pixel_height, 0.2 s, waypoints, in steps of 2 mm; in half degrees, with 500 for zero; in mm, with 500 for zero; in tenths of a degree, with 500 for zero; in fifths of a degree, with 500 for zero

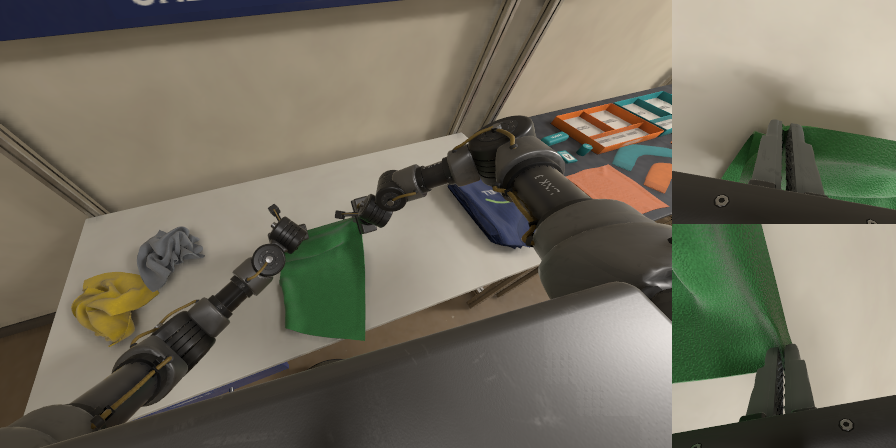R 70 685 514, -18 84 51, -27 -54 80, 4. L -157 685 436, -18 84 51, 95 0 32, 6. Base. Head -14 54. Camera 1604, 0 81 58, 100 0 0

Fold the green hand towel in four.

R355217460500500500496 L288236460500500500501 E500500
